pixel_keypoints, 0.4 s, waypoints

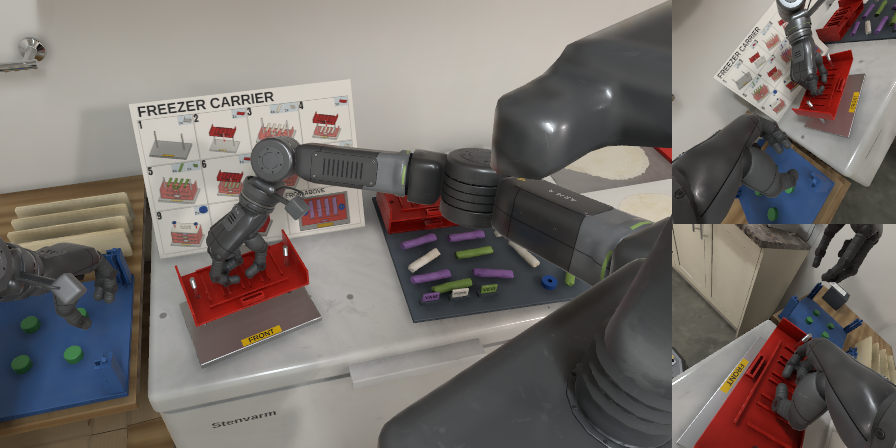R -158 95 901, 8 78 62, -87 36 -34, 3, tips 18 34 107, 18 58 108, 7 45 63, -10 43 56, -22 42 50. L -334 115 732, 0 72 70, -24 68 -70, 31, tips 15 -24 124, 23 -70 125, 6 -70 125, -10 -40 66, -21 -39 60. Base. Camera 782, 0 -72 -69

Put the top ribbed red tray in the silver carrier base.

R397537545415609541405616543t501507497i501494497m500500500r500499500l501499501 L228534500247647498270599502t500500500i500500500m500500500r500500499l500500500 B500500500
